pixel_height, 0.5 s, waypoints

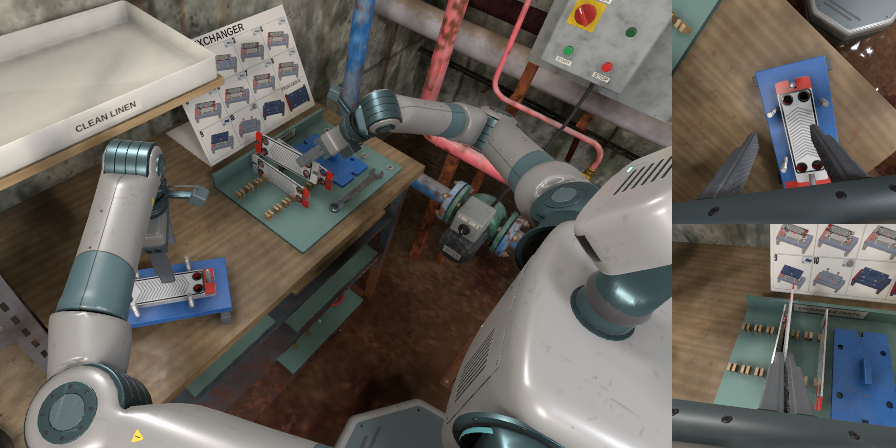R 3 723 823, -56 78 26, 57 14 81, 2. L -243 728 517, 0 100 9, 20 9 -98, 76. Base. Camera 848, 8 75 65, 99 -11 0

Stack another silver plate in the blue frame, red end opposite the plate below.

R266180125444470526498 L202213141539526501500 B500500500
